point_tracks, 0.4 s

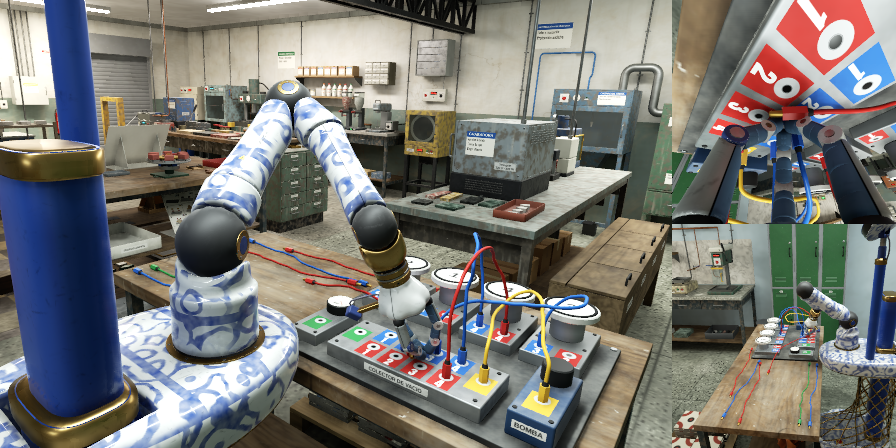R 156 224 869, 37 87 32, 45 -47 76, 3, tips 0 -10 147, 8 5 146, -8 4 147. Base. Camera 1363, 3 -96 -26
0: (399.6, 292.3, 0.831)
1: (419.2, 351.5, 0.860)
2: (423.2, 343.1, 0.878)
3: (0.000, -0.010, 0.147)
4: (0.008, 0.005, 0.146)
5: (-0.008, 0.004, 0.147)
base: (0.000, 0.000, 0.000)

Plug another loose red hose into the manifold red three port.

0: (405.1, 282.5, 0.830)
1: (417.7, 348.7, 0.847)
2: (424.2, 332.2, 0.888)
3: (0.000, -0.022, 0.147)
4: (0.020, 0.011, 0.147)
5: (-0.019, 0.011, 0.147)
